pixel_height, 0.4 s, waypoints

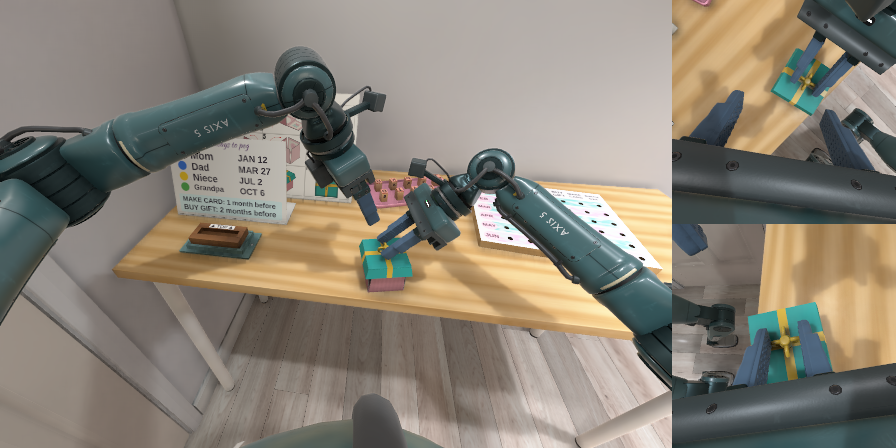R 95 360 372, -70 72 -4, -7 -2 100, 29. L 38 267 382, 35 91 21, 40 5 -91, 80. Base. Camera 453, 0 64 77, 100 0 0

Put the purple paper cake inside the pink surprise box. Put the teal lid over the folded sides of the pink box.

R386244093500500500515 L358200186500500500500 B500500500
